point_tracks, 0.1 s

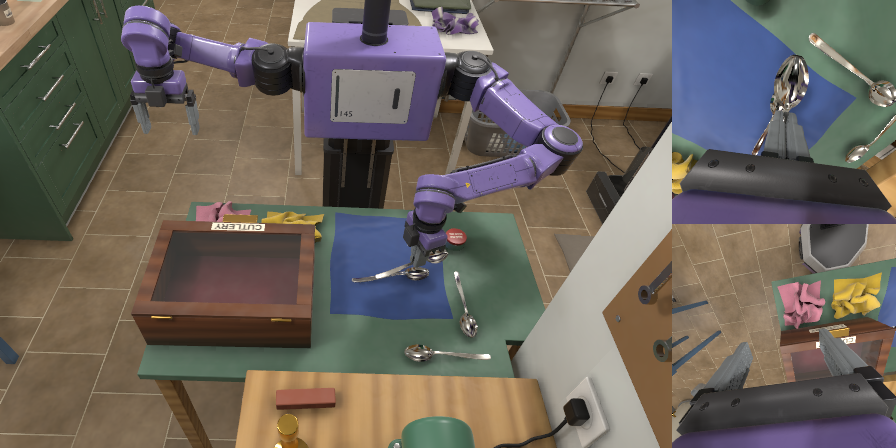R -358 -212 1021, -4 68 73, 100 2 3, 94. L 191 82 1094, -4 68 74, 37 69 -62, 6. Base. Camera 931, 4 -68 -73
0: (156.7, 75.1, 0.933)
1: (143.2, 124.6, 1.020)
2: (196.4, 126.2, 1.023)
10: (426.5, 223.3, 1.006)
11: (419.9, 262.4, 1.086)
12: (414.6, 254.2, 1.102)
base: (0.000, 0.000, 0.000)

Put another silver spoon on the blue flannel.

0: (156.7, 75.1, 0.934)
1: (143.2, 124.7, 1.020)
2: (196.4, 126.3, 1.023)
10: (412.3, 223.6, 1.010)
11: (405.3, 262.0, 1.091)
12: (402.7, 255.4, 1.104)
base: (0.000, 0.000, 0.001)
